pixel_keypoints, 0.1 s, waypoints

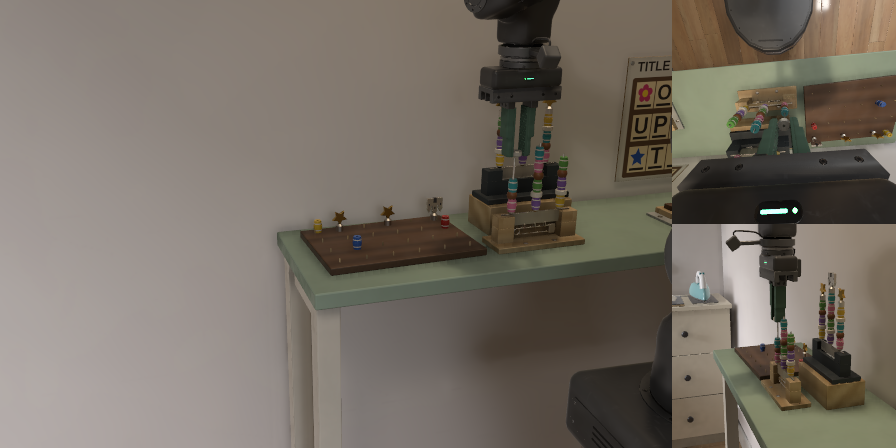R 272 -115 1132, 1 95 32, -96 10 -25, 16. Camera 1262, -1 -95 -33

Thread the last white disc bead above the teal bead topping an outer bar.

R682272502686391502668392503
